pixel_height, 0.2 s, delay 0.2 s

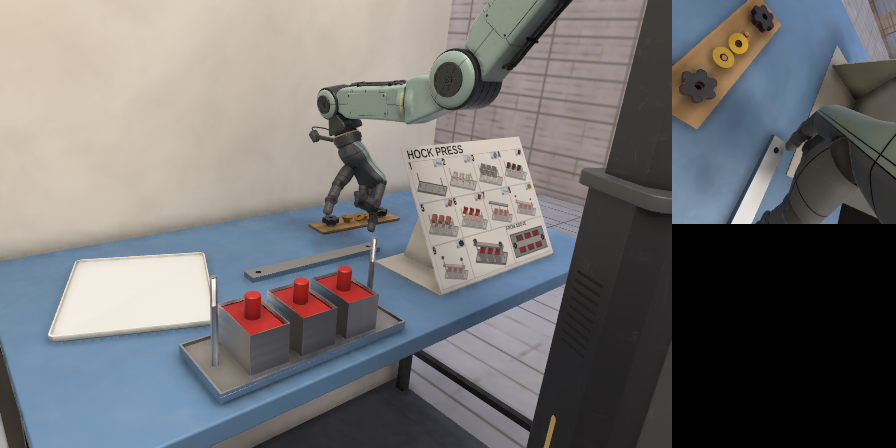R 60 365 1091, -20 84 -51, 86 39 31, 69, tips 20 -5 149, 20 115 150, 8 52 90, -13 48 80. Base. Camera 448, 2 33 94, 100 -6 0

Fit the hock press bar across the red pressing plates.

R345221075512463497476t499516499i499482491m500500500r500500500 B500500500
